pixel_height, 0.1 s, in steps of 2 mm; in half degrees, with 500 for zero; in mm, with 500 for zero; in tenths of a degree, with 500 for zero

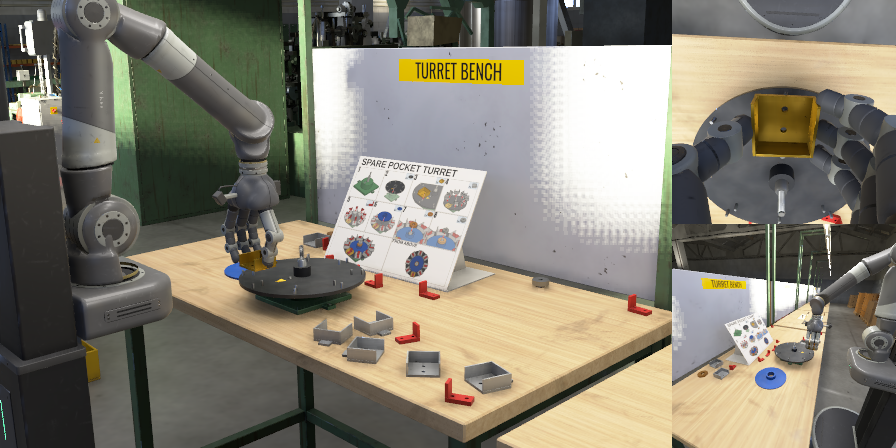R -184 455 1669, -1 100 1, -65 -1 76, 54, tips 0 -39 175, 30 38 178, 0 38 178, -30 38 178. Base. Camera 1450, -1 23 97, 100 3 0

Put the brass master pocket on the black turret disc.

R256253497500500500485t500531490i500482496m500483496r500482496 B500500500
